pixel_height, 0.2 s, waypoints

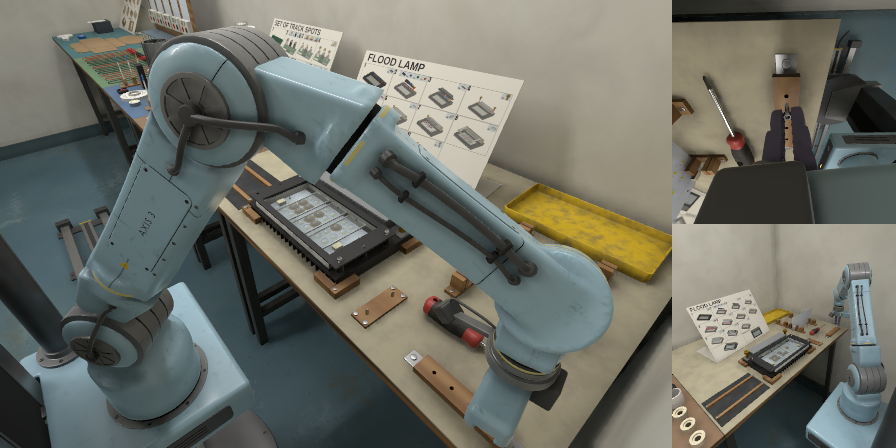R 182 445 219, 0 100 0, -64 0 -77, 8. Base. Camera 499, -2 61 79, 100 3 0

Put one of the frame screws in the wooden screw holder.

R497403052500500500492 B500500500
